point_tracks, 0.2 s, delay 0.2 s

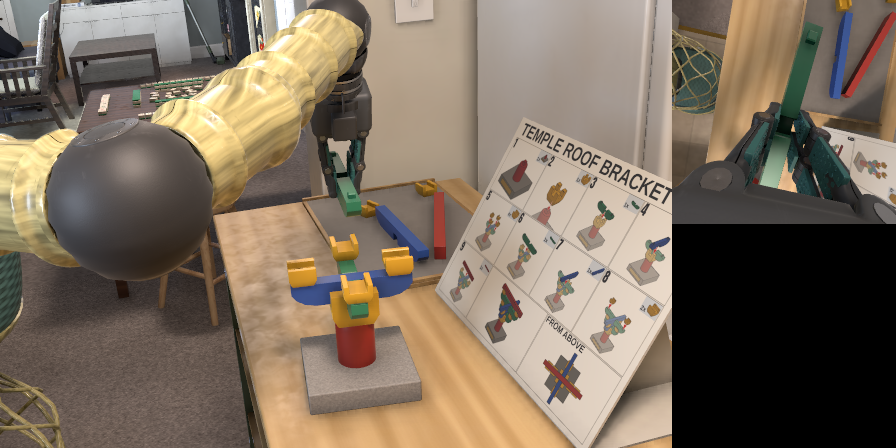R 9 -68 1087, 3 77 64, 99 -12 9, 19. Camera 560, -7 -92 -38
0: (338.4, 104.1, 1.010)
1: (327.6, 177.5, 1.085)
2: (354.5, 174.3, 1.089)

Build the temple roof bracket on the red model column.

0: (341.5, 112.4, 0.899)
1: (332.0, 193.3, 0.974)
2: (356.3, 190.7, 0.977)
